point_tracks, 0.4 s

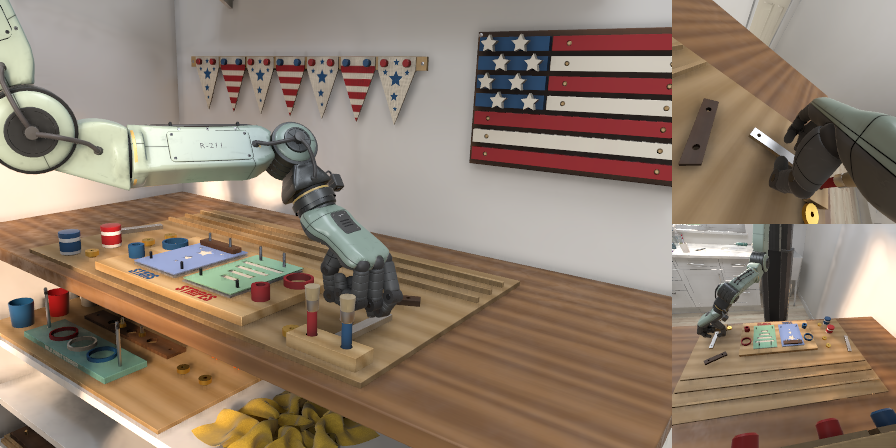R 32 133 893, -2 97 25, 77 18 -62, 14, tips 23 33 129, 23 80 131, 8 52 89, -13 49 80. Base. Camera 380, 2 -97 -24
0: (359.3, 235.0, 0.863)
1: (347.6, 310.2, 0.903)
2: (365.9, 316.4, 0.882)
3: (0.023, 0.033, 0.129)
4: (0.023, 0.080, 0.131)
5: (0.008, 0.052, 0.089)
6: (-0.013, 0.049, 0.080)
base: (0.000, 0.000, 0.000)

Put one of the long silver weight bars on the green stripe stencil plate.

0: (363.1, 240.3, 0.859)
1: (351.9, 315.7, 0.899)
2: (369.9, 322.1, 0.877)
